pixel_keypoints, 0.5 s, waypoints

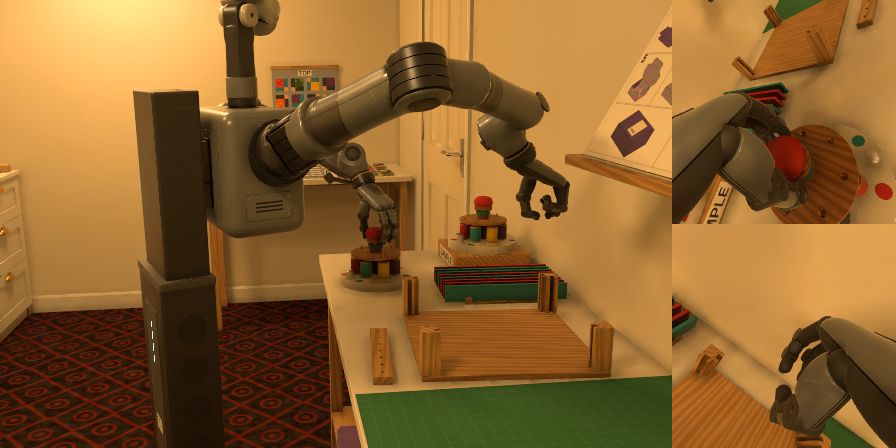R 425 -8 1435, 2 98 22, 99 -4 10, 5, tips 17 31 108, 25 61 109, 6 44 75, -13 41 66. L 106 31 1841, 2 98 22, -69 -14 71, 56, tips 17 -10 124, 27 -83 125, 6 -83 124, -13 -40 67. Base. Camera 560, -2 -98 -22

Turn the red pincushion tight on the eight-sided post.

R707406500698493500711492500t500500500i500500500m500500500r500500499 L539449500532514496547518504t500488500i499512500m500512500r500500500 B500500500
